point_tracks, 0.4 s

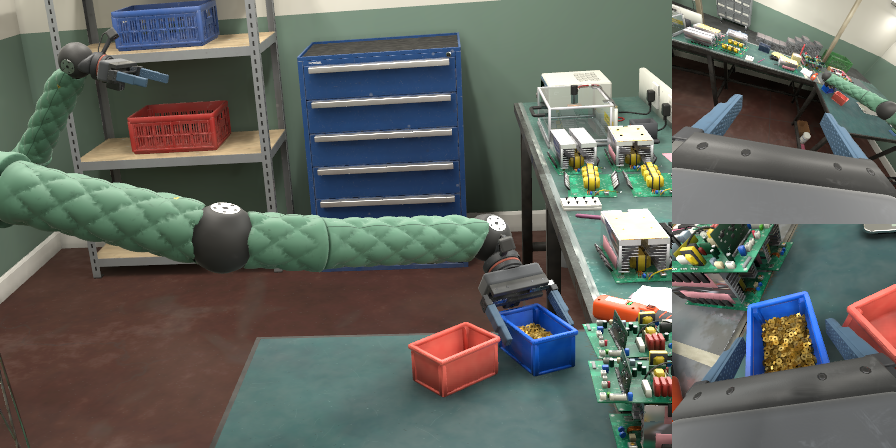R 347 182 1577, 32 76 -57, -94 18 -29, 110. L -444 -349 2215, 95 26 -18, -24 22 -94, 110. Camera 761, -8 -94 -32
0: (506.6, 273.9, 1.646)
1: (568.7, 320.7, 1.596)
2: (502.6, 336.6, 1.558)
10: (107.5, 67.7, 2.237)
11: (140.1, 81.2, 2.154)
12: (163.3, 77.2, 2.277)

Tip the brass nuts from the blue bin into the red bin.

0: (506.4, 273.9, 1.647)
1: (557.9, 323.1, 1.591)
2: (513.8, 333.8, 1.566)
10: (107.5, 67.8, 2.237)
11: (140.2, 81.2, 2.154)
12: (163.3, 77.2, 2.277)
